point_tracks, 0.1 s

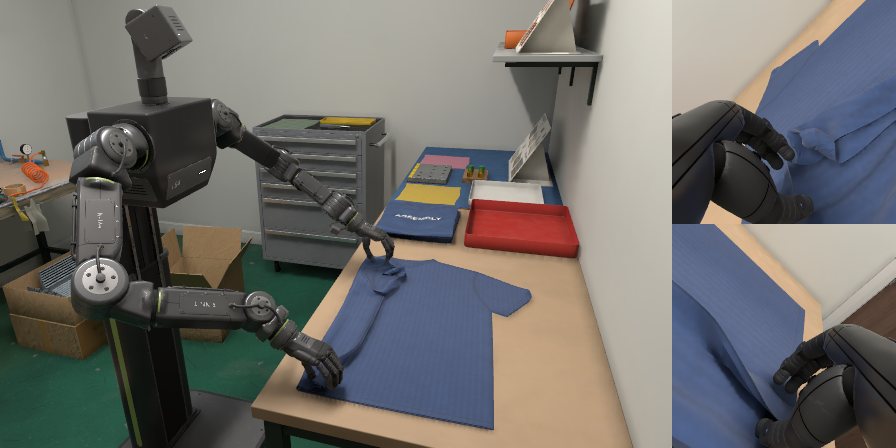R -21 320 1021, 28 92 28, 91 -16 -39, 32, tips 12 17 104, 18 61 105, 3 62 105, -11 62 102, -23 63 92. L 131 102 1474, 25 92 29, -92 13 38, 32, tips 13 -17 105, 18 -61 106, 4 -62 105, -10 -62 102, -23 -64 92. Base. Camera 1496, -2 -93 -37
0: (308.1, 327.7, 0.988)
1: (313.9, 378.2, 1.031)
2: (336.4, 377.3, 1.011)
3: (0.012, 0.017, 0.104)
4: (0.018, 0.061, 0.105)
5: (0.003, 0.062, 0.105)
6: (-0.011, 0.062, 0.102)
7: (-0.023, 0.063, 0.092)
10: (369.5, 220.1, 1.440)
11: (370.7, 258.3, 1.484)
12: (387.3, 256.4, 1.465)
13: (0.013, -0.017, 0.105)
14: (0.018, -0.061, 0.106)
15: (0.004, -0.062, 0.105)
16: (-0.010, -0.062, 0.102)
17: (-0.023, -0.064, 0.092)
base: (0.000, 0.000, 0.000)

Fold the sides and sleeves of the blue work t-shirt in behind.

0: (301.6, 326.7, 0.992)
1: (307.0, 377.0, 1.036)
2: (330.6, 376.0, 1.015)
3: (0.012, 0.014, 0.105)
7: (-0.023, 0.064, 0.091)
10: (369.5, 220.2, 1.440)
11: (370.7, 258.3, 1.484)
12: (387.3, 256.4, 1.465)
14: (0.018, -0.062, 0.106)
